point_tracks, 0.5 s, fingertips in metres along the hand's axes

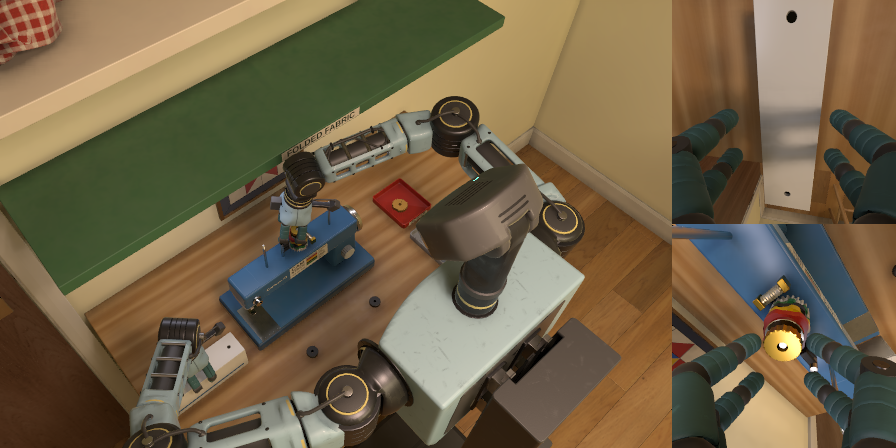R -103 10 1347, -19 47 86, 5 88 -47, 35, tips 19 -26 131, 19 26 131, -19 25 131, -19 -25 131. L -312 310 1308, -11 47 88, 64 70 -30, 72, tips 19 44 131, 19 -44 131, -19 -44 131, -19 44 131. Base. Camera 1349, 0 -58 -81
0: (296.1, 200.2, 1.244)
1: (288.8, 216.7, 1.360)
2: (289.1, 238.5, 1.334)
3 thumb: (0.019, -0.026, 0.131)
4 index: (0.019, 0.026, 0.131)
5 middle: (-0.019, 0.025, 0.131)
6 ring: (-0.019, -0.025, 0.131)
10: (184.7, 350.3, 1.203)
11: (203.2, 382.8, 1.294)
12: (178.9, 349.8, 1.322)
13 thumb: (0.019, 0.044, 0.131)
14 index: (0.019, -0.044, 0.131)
15 middle: (-0.019, -0.044, 0.131)
16 ring: (-0.019, 0.044, 0.131)
base: (0.000, 0.000, 0.000)

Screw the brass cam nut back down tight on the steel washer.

0: (298.9, 203.7, 1.241)
1: (282.7, 231.3, 1.341)
2: (306.5, 237.8, 1.340)
10: (184.6, 350.3, 1.203)
11: (203.2, 382.9, 1.294)
12: (178.9, 349.8, 1.322)
13 thumb: (0.018, 0.044, 0.131)
14 index: (0.019, -0.045, 0.131)
